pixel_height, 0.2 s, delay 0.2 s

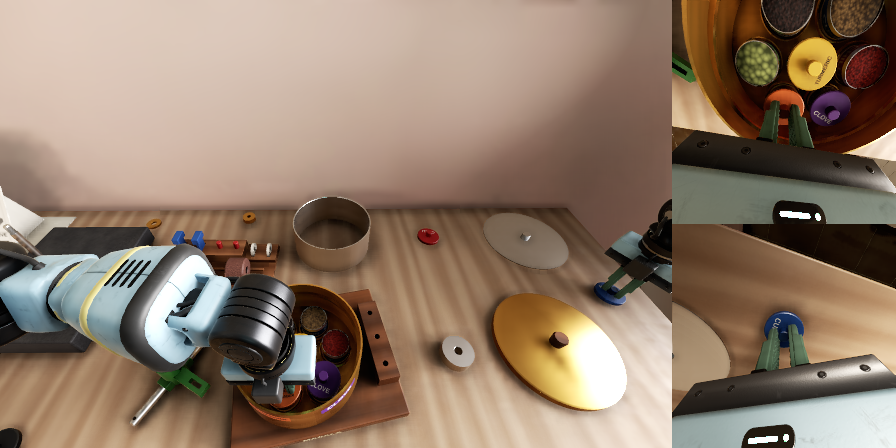R 602 528 348, 0 100 0, 50 0 -87, 14. L -82 482 147, 0 100 1, 100 0 0, 14. Base. Head 0 44. Camera 556, 0 69 72, 100 0 0

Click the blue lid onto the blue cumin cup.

R627267100500497500493 L281383076499500500515 B500500500 E500500
